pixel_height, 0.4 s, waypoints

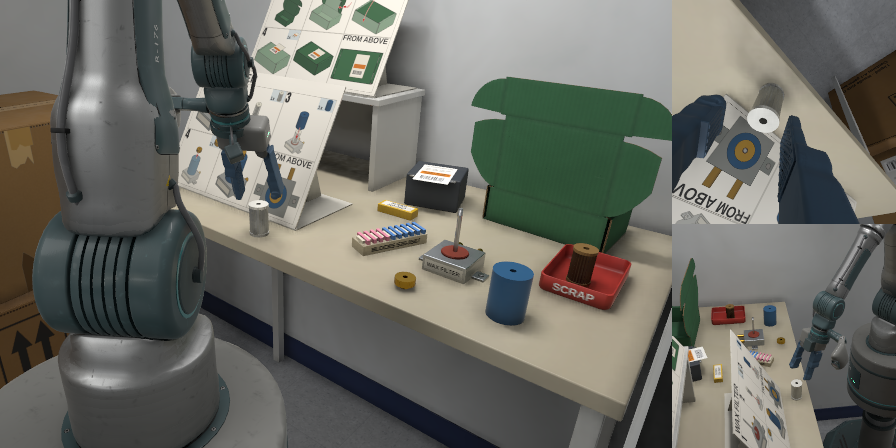R -161 335 897, 4 95 32, -99 0 11, 54. Camera 432, 1 41 91, 100 -3 0

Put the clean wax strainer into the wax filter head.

R247212041500500500500
